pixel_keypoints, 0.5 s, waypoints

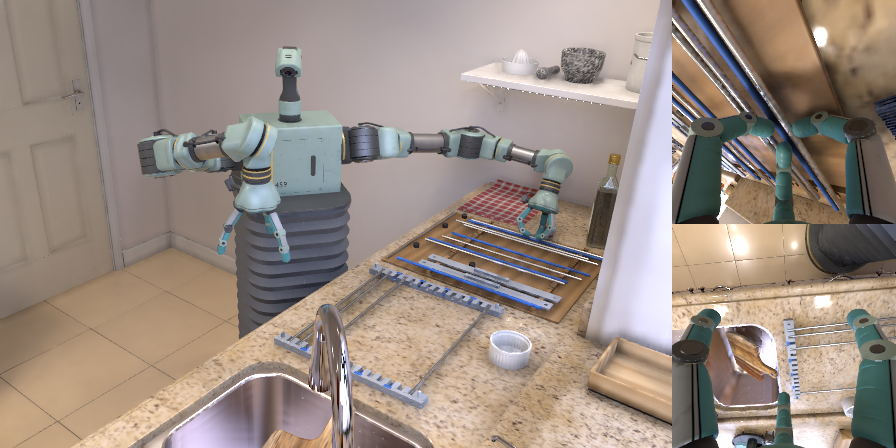R -168 43 1412, -2 91 42, 95 -12 29, 142, tips 0 -82 147, 71 41 147, -71 41 147. L 602 45 1973, -30 95 3, 51 14 85, 22, tips 0 19 132, 17 -10 132, -16 -9 132. Base. Camera 1128, 2 -91 -42

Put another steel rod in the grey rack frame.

R421452500 L707466500695523498693520503t500499500i493504501m507503501 B500500500
